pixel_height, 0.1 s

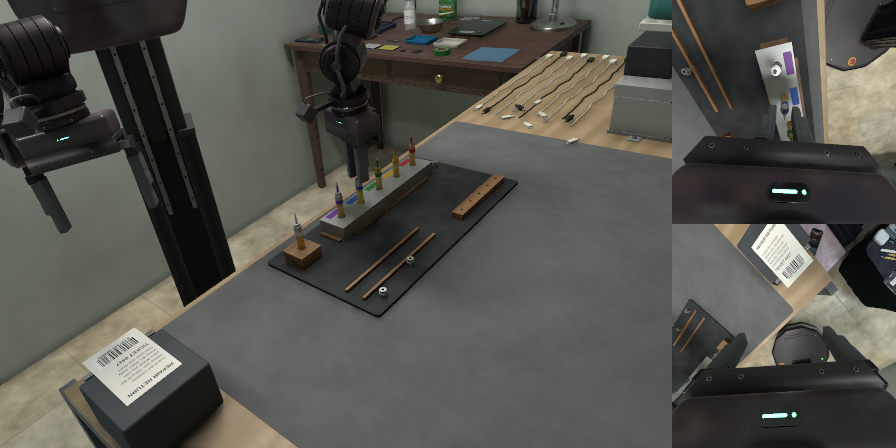R -348 319 593, 12 99 -13, -98 10 -15, 110. L -18 442 853, 0 100 0, -53 0 85, 21. Base. Camera 539, -7 54 84, 99 13 0

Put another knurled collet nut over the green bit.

R105209220 L355162118500496500500 B500500500
